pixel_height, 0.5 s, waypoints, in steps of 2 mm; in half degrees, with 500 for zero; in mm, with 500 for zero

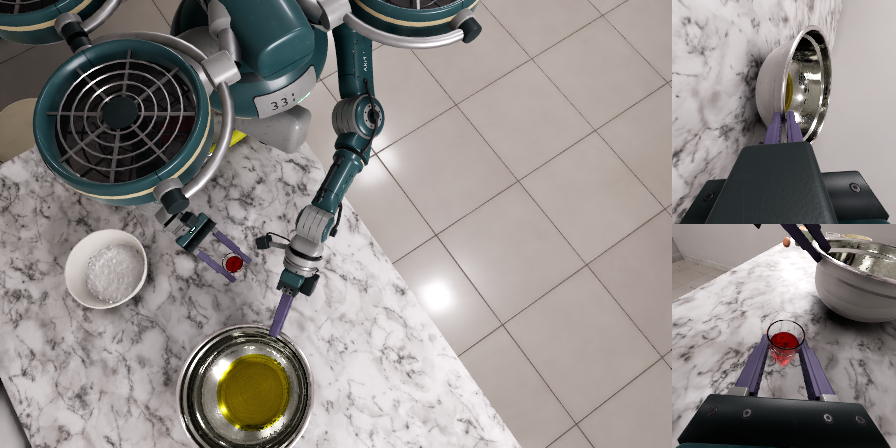R -204 1096 238, 70 48 -53, -60 0 -80, 39. L -110 1022 104, -34 58 -74, -24 -82 -52, 7. Camera 1902, 1 96 29, 100 -1 0

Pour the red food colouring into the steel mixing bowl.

R220295449500507500494 L275327440500500500498
